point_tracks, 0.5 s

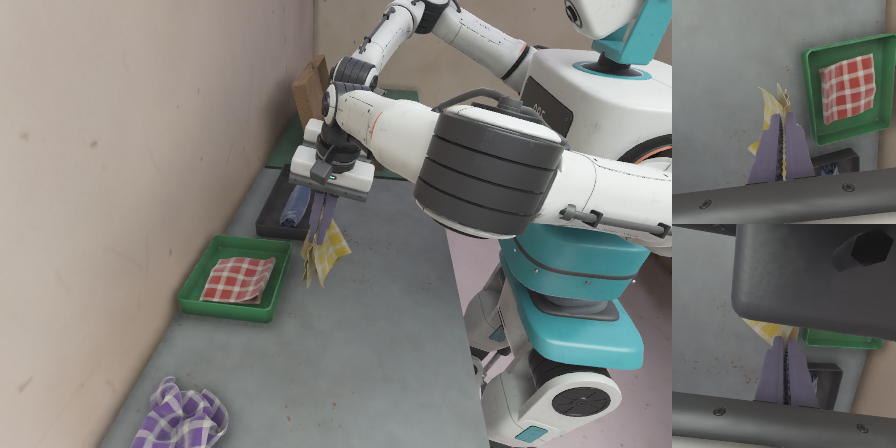R -24 -40 783, -21 78 59, -97 -25 -2, 3. L -35 22 705, -20 73 65, -97 -26 -1, 5. Base. Camera 624, 4 -81 -58
0: (336.0, 152.0, 0.713)
1: (328.9, 204.9, 0.783)
2: (318.2, 202.1, 0.783)
10: (328.4, 183.3, 0.627)
11: (309.7, 232.8, 0.705)
12: (322.5, 236.2, 0.705)
base: (0.000, 0.000, 0.000)

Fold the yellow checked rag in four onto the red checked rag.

0: (293.9, 148.6, 0.714)
1: (279.5, 199.0, 0.784)
2: (270.5, 195.1, 0.781)
10: (280.6, 179.5, 0.628)
11: (256.8, 225.3, 0.703)
12: (266.9, 229.5, 0.706)
base: (0.000, 0.000, 0.001)
